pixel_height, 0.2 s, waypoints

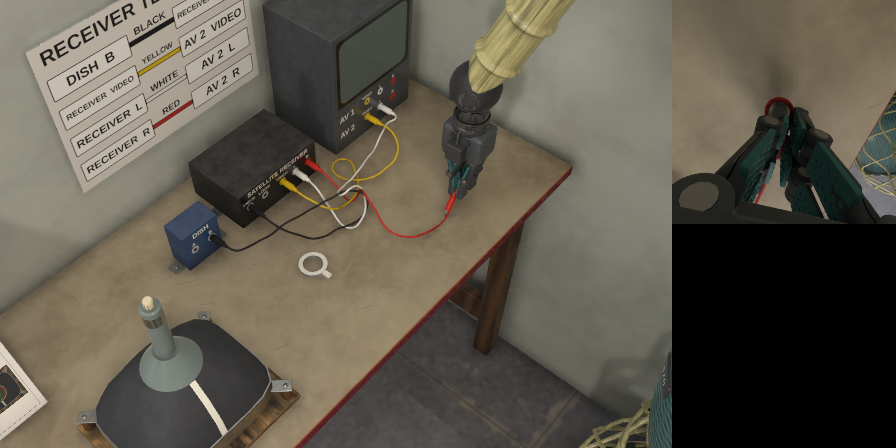R 200 1069 986, 0 100 0, 76 0 -65, 5. Base. Camera 1119, -2 77 64, 100 3 0

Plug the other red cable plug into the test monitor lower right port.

R463182048500500500495 B500500500
